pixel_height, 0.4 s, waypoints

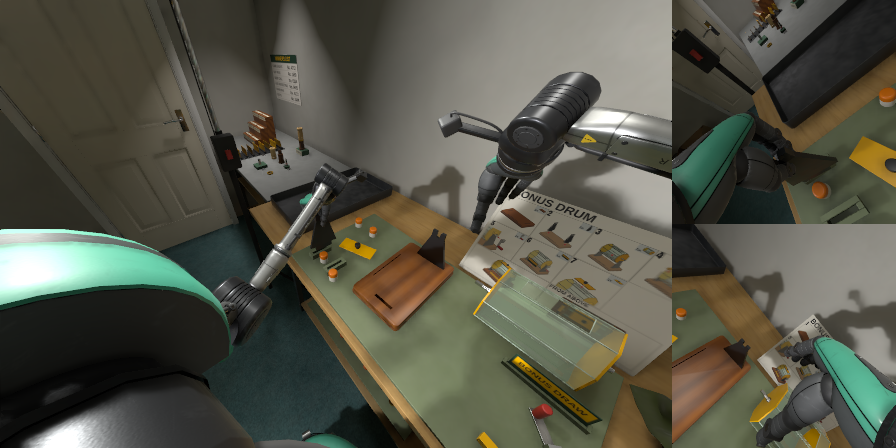R 278 259 360, 0 100 0, 56 0 83, 96, tips 15 -12 123, 21 106 124, 4 106 125, -13 107 122, -28 104 102. L -56 438 568, 1 100 0, 53 0 -85, 1, tips 15 -38 124, 24 -54 125, 6 -55 126, -10 -42 57, -22 -41 52. Base. Head 34 36. Camera 608, -1 62 78, 100 2 0

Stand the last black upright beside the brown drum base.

R480210350 L333228172499534503499t506458475i495521489m498523486r499499499l500500499 B500500500
